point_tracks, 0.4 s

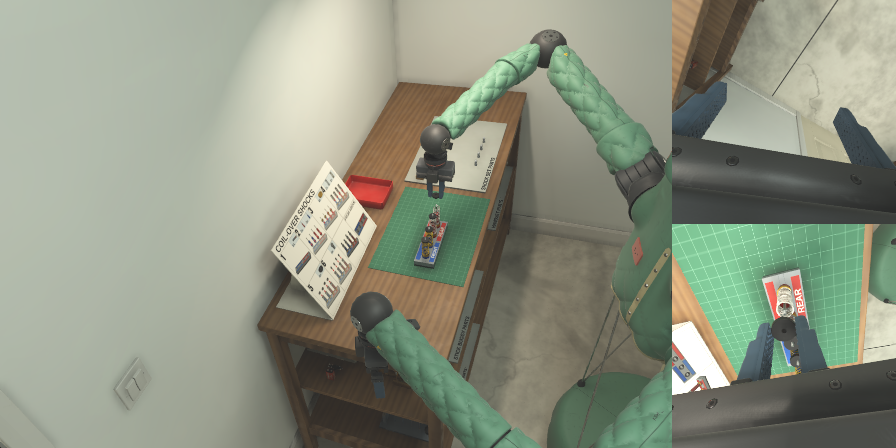R 318 -97 1871, 13 73 67, 93 15 -34, 24. L 100 335 1349, 13 73 67, -3 68 -73, 110. Base. Camera 1395, -12 -73 -67
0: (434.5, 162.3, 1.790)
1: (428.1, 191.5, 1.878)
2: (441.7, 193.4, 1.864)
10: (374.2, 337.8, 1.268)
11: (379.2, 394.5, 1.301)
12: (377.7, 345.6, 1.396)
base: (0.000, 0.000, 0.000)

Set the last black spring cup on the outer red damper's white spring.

0: (434.8, 166.9, 1.801)
1: (432.1, 196.2, 1.886)
2: (438.3, 197.0, 1.879)
10: (374.4, 337.7, 1.268)
11: (379.4, 394.4, 1.301)
12: (377.8, 345.5, 1.396)
